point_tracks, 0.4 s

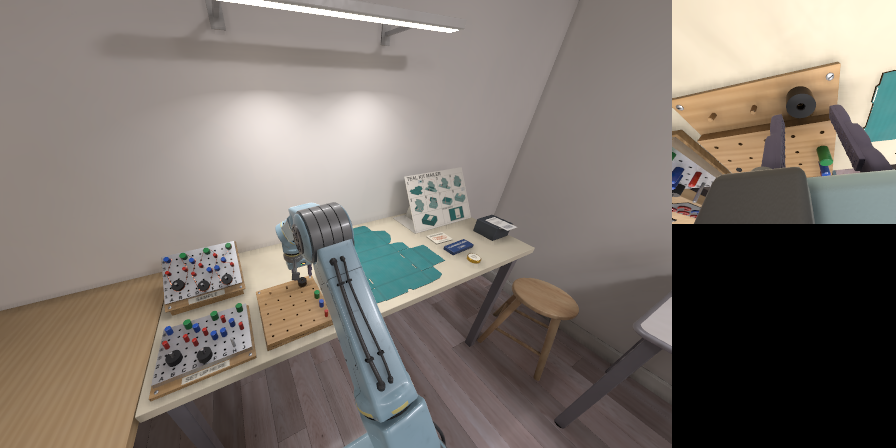R -145 193 823, 0 87 50, 91 -21 36, 46. Camera 610, 0 -87 -50
0: (292.2, 249.1, 0.763)
1: (286.6, 278.2, 0.811)
2: (304.0, 272.8, 0.835)

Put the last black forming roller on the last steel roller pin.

0: (292.1, 250.8, 0.766)
1: (286.6, 279.6, 0.815)
2: (303.9, 274.2, 0.839)
